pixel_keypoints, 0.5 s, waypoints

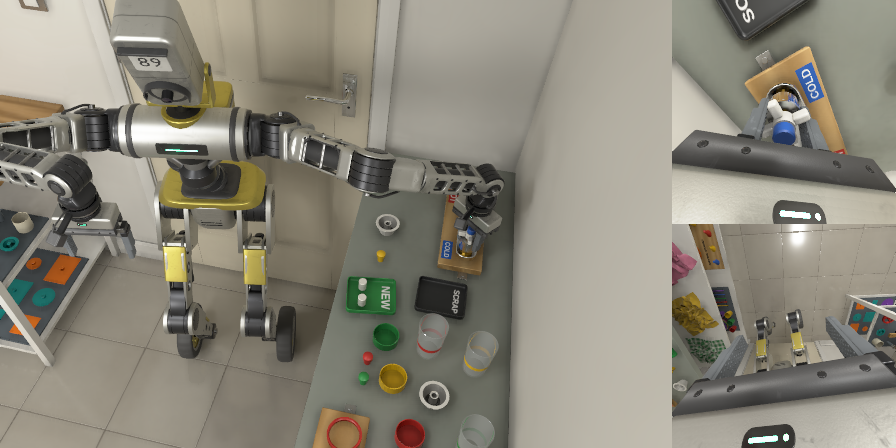R -474 53 1184, -2 66 75, -100 -4 1, 110. L 333 41 1463, -2 66 75, -59 -61 52, 41. Camera 1190, 2 -66 -75

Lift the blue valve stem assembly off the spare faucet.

R249478500299540500235536500 L641472498621523486642519511
